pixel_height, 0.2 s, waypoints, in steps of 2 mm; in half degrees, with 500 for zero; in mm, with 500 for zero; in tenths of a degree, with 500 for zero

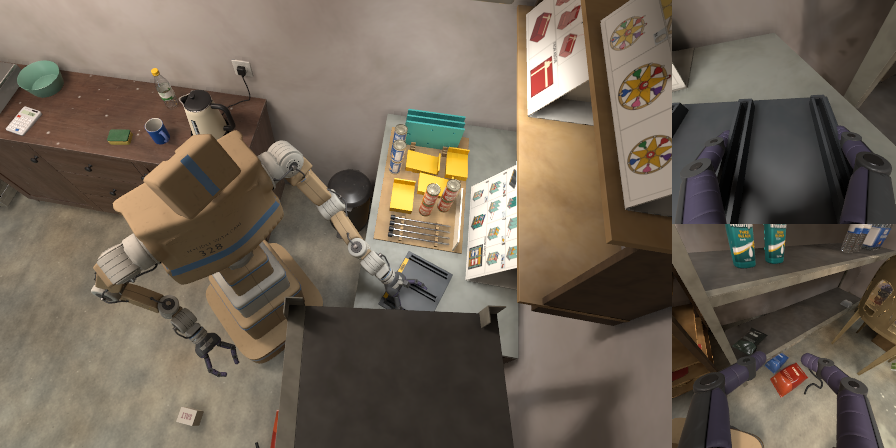R -401 1521 170, 61 52 -59, -67 -6 -74, 40, tips 0 -29 146, 0 28 147. L 274 1464 388, 69 57 -44, -54 0 -84, 114, tips 0 65 147, 0 -66 147. Base. Camera 2306, -1 90 44, 100 1 0

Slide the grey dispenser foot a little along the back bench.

R229366392500500500501t500501500i500501499 L410300420501513500485t500464501i500557496 B500500500
